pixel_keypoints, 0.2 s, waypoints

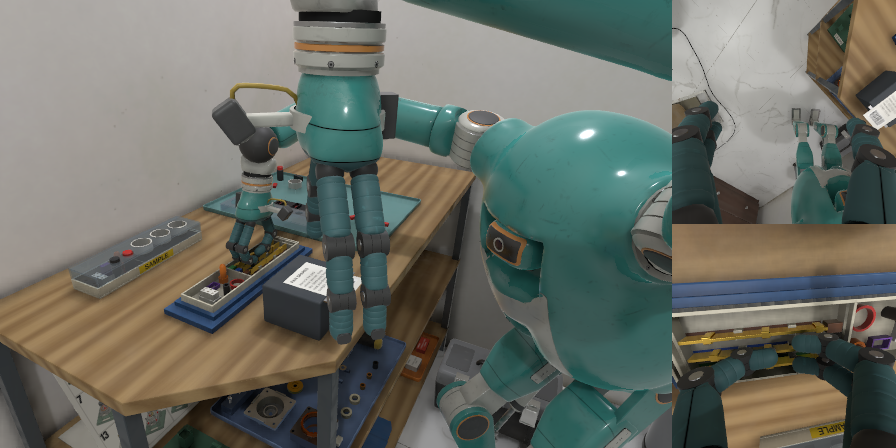R -167 72 866, -10 94 31, -46 24 -86, 12, tips 0 -14 127, 12 15 130, -12 15 130. L -2 31 345, -3 91 42, -23 -42 88, 126, tips 0 75 145, 12 -74 147, -12 -74 147. Base. Camera 462, 3 -91 -42

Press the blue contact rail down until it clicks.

R420470501424550503412558497t500495507i500499500m500499500 L498330499 B500500500
